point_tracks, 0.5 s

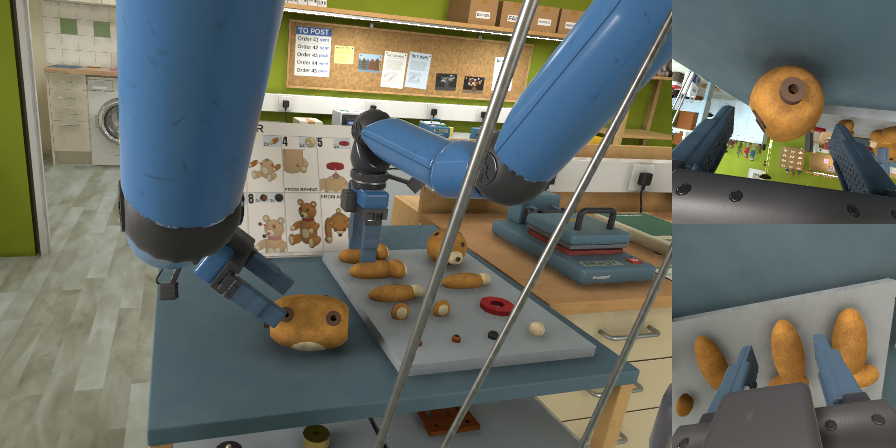R 49 48 985, -8 95 30, -28 -31 91, 58. L -84 109 761, 77 61 18, 2 -31 95, 94. Base. Camera 417, 8 -95 -31
0: (367.1, 186.6, 0.949)
1: (368.0, 255.8, 0.950)
2: (354.5, 241.1, 1.020)
10: (210.9, 248.1, 0.739)
11: (282.1, 281.4, 0.815)
12: (272.4, 316.1, 0.707)
base: (0.000, 0.000, 0.000)

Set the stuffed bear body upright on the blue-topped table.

0: (367.2, 186.6, 0.949)
1: (368.1, 255.8, 0.950)
2: (354.6, 241.1, 1.021)
10: (242.5, 270.8, 0.750)
11: (309.7, 302.3, 0.826)
12: (304.3, 339.0, 0.717)
